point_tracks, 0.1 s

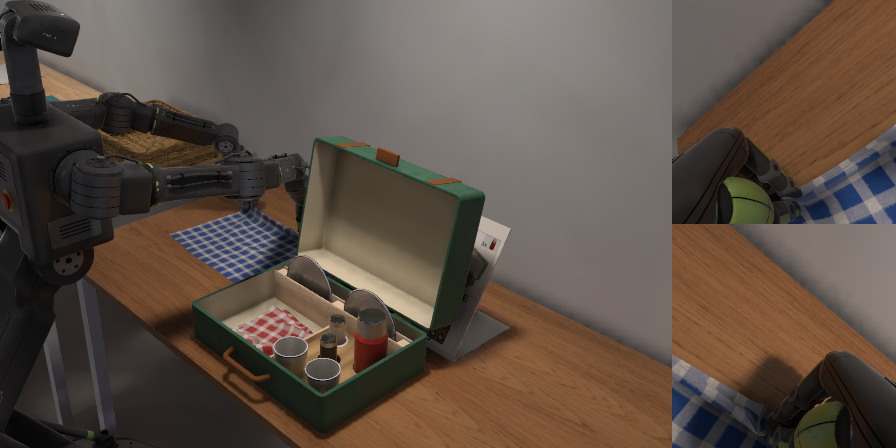R -81 27 2112, -17 93 33, 72 -11 68, 0, tips 12 38 125, 21 48 125, 4 50 125, -13 47 121, -28 49 109. L -241 -53 2262, -17 93 33, -71 11 -69, 0, tips 14 -40 125, 22 -51 126, 4 -50 125, -13 -47 122, -27 -49 109. Base. Camera 1021, 1 -89 -46
0: (311.8, 190.5, 2.072)
1: (301.6, 233.8, 2.105)
2: (307.3, 233.0, 2.119)
3: (0.012, 0.038, 0.125)
4: (0.021, 0.048, 0.125)
5: (0.004, 0.050, 0.125)
6: (-0.013, 0.047, 0.121)
7: (-0.028, 0.049, 0.109)
10: (255.5, 163.8, 2.222)
11: (246.8, 204.7, 2.255)
12: (252.4, 204.0, 2.269)
13: (0.014, -0.040, 0.125)
14: (0.022, -0.051, 0.126)
15: (0.004, -0.050, 0.125)
16: (-0.013, -0.047, 0.122)
17: (-0.027, -0.049, 0.109)
base: (0.000, 0.000, 0.000)

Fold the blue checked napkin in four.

0: (311.8, 190.5, 2.072)
1: (301.6, 233.9, 2.105)
2: (307.3, 233.0, 2.118)
3: (0.016, 0.048, 0.121)
4: (0.021, 0.049, 0.124)
5: (0.004, 0.055, 0.125)
6: (-0.013, 0.054, 0.123)
7: (-0.030, 0.056, 0.110)
10: (255.5, 163.9, 2.222)
11: (246.8, 204.7, 2.255)
12: (252.4, 204.0, 2.269)
13: (0.016, -0.048, 0.121)
14: (0.021, -0.049, 0.124)
15: (0.004, -0.055, 0.125)
16: (-0.013, -0.055, 0.122)
17: (-0.029, -0.057, 0.110)
